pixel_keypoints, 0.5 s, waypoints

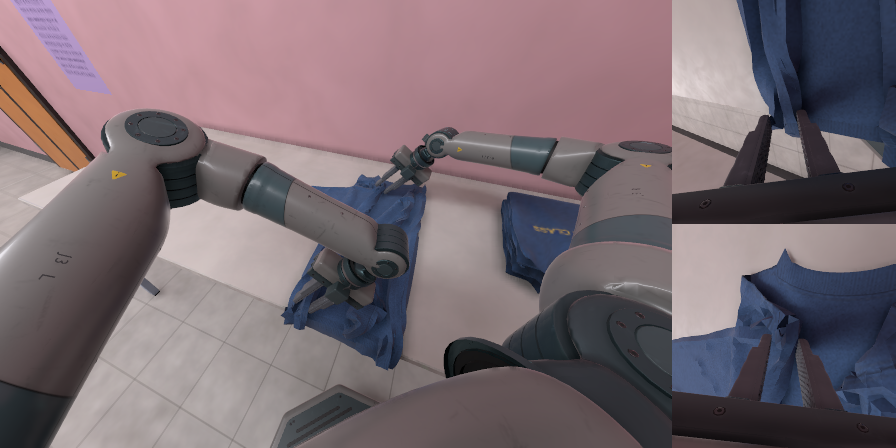R 175 -139 829, -46 33 82, 77 62 18, 32. L -69 182 523, -58 53 61, 76 62 19, 32. Base. Head -24 46. Camera 1341, 0 -69 -72

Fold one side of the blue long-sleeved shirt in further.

R577386412548415427560428423 L491533394480589416455566426 B500500500
